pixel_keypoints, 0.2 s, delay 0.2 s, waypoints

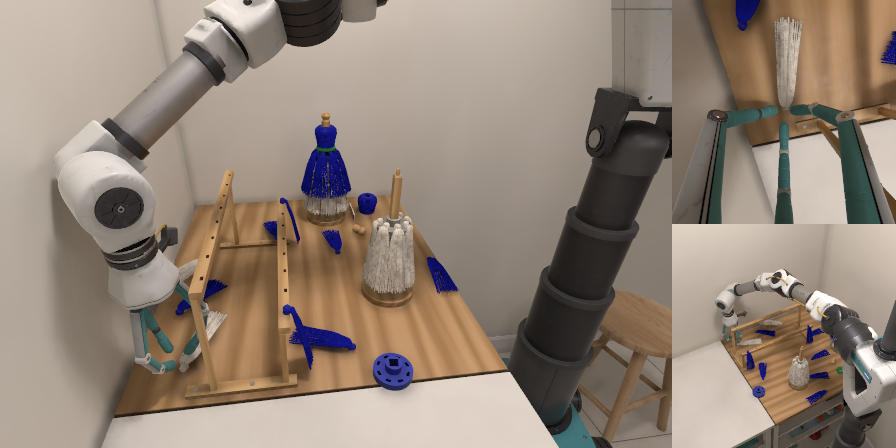R -250 201 591, 0 80 60, 82 34 -46, 22, tips 0 -18 200, 15 8 200, -15 9 200. Base. Camera 518, 1 -87 -49

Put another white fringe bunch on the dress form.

R320618507334683509351706504t500499500i500500500m500500500 B499500500
